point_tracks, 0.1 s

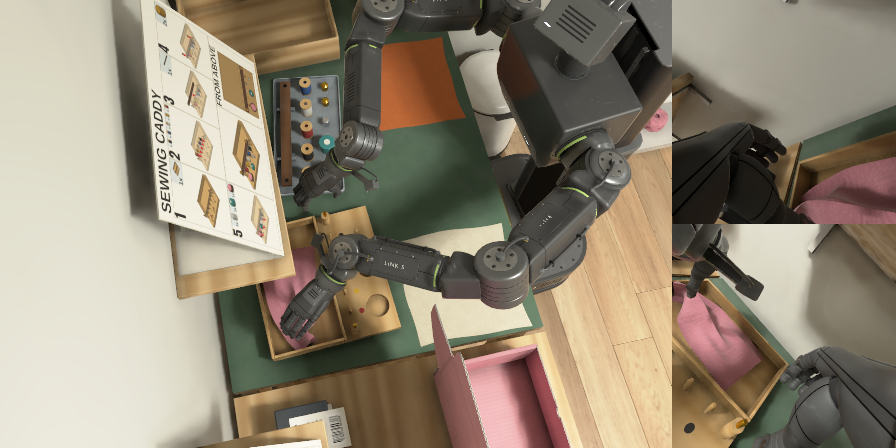R -33 -52 1426, 2 37 93, -93 35 -12, 59, tips 13 4 105, 17 75 106, 3 75 105, -11 76 102, -23 77 91. L -76 193 1383, -17 55 82, 69 -53 50, 71, tips 12 2 105, 18 -81 105, 3 -81 105, -10 -81 102, -24 -81 89. Base. Camera 1458, -4 -36 -93
0: (317.1, 175.1, 1.315)
1: (336.5, 193.0, 1.431)
2: (302.5, 205.6, 1.422)
3: (0.013, 0.004, 0.105)
4: (0.017, 0.075, 0.106)
5: (0.003, 0.075, 0.105)
6: (-0.011, 0.076, 0.102)
7: (-0.023, 0.077, 0.091)
10: (306.4, 287.9, 1.285)
11: (313.7, 302.1, 1.406)
12: (283.1, 327.9, 1.361)
13: (0.012, 0.002, 0.105)
14: (0.018, -0.081, 0.105)
15: (0.003, -0.081, 0.105)
16: (-0.010, -0.081, 0.102)
17: (-0.024, -0.081, 0.089)
base: (0.000, 0.000, 0.000)

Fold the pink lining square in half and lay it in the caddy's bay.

0: (317.1, 175.0, 1.315)
1: (336.5, 193.0, 1.431)
2: (302.6, 205.5, 1.422)
3: (0.013, 0.003, 0.105)
4: (0.017, 0.075, 0.105)
5: (0.004, 0.076, 0.105)
7: (-0.023, 0.078, 0.091)
10: (307.9, 286.1, 1.280)
11: (314.9, 300.4, 1.400)
12: (285.6, 325.1, 1.358)
13: (0.012, 0.000, 0.105)
14: (0.017, -0.078, 0.105)
15: (0.003, -0.080, 0.105)
16: (-0.010, -0.077, 0.102)
17: (-0.024, -0.078, 0.090)
